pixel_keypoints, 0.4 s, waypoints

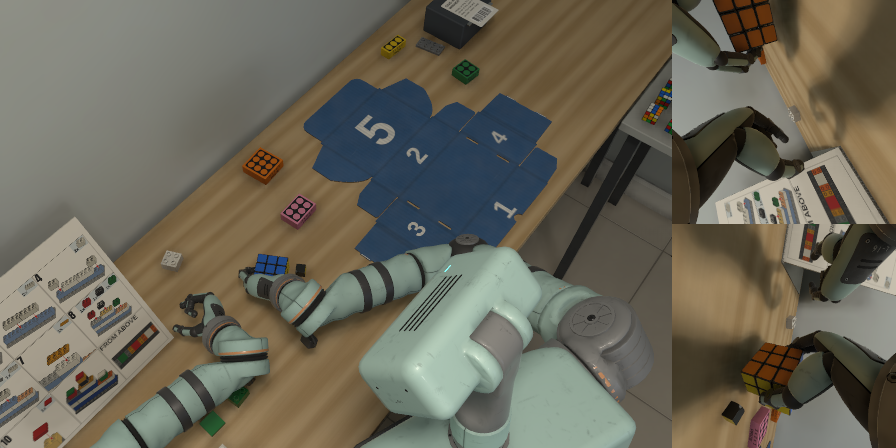R -120 97 1275, 11 -21 97, -99 -12 9, 50, tips 13 8 105, 19 70 105, 5 70 105. L -272 163 1221, -85 17 50, -14 83 -53, 18, tips 13 -18 104, 13 -61 105, 5 -36 62. Base. Camera 1185, -1 -54 -84

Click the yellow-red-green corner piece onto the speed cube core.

R421606500450579501421573500t502542487i498477496m499478494 L400624500344652499351618501t500500500i500500500m500500500 B500500500
